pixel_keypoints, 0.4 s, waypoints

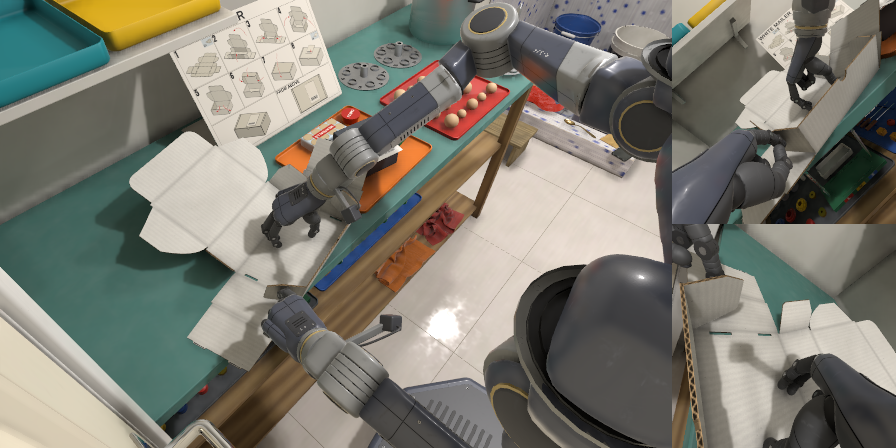R -87 27 901, -6 57 82, -97 16 -18, 57, tips 13 10 124, 24 81 125, 6 82 125, -10 41 64, -22 39 58. L -74 179 749, -21 42 88, 56 79 -24, 0, tips 33 -78 94, 28 -108 122, 5 -40 64, -10 -37 59, -22 -37 54. Base. Camera 1544, 2 -65 -76

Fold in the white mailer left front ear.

R458468511474517509442525510t502502500i500502500m500500500r500500500l500500501 L467590522467637512462617520t500499501i500496498m500500500r500500500l500500500 B500500500
